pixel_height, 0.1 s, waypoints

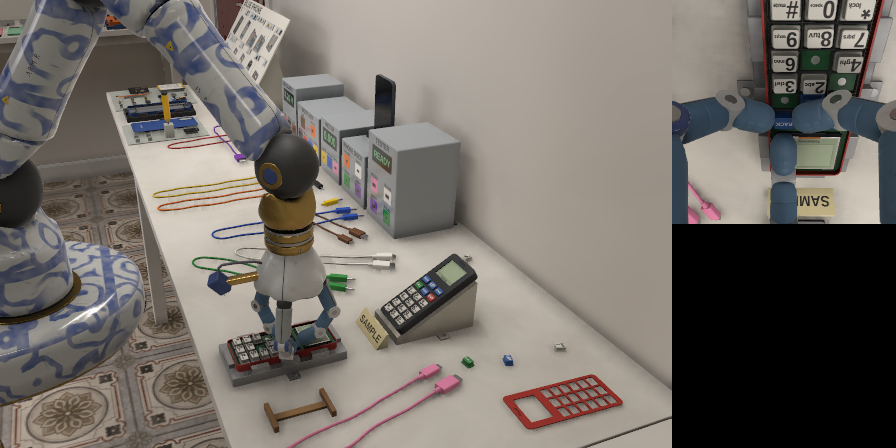R -56 539 718, 0 100 -1, 14 1 99, 15, tips 0 -16 133, 13 7 133, -13 7 132. Base. Camera 567, 0 45 89, 100 0 0

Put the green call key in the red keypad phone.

R291343031500500500503t500498500i501500500m499501500
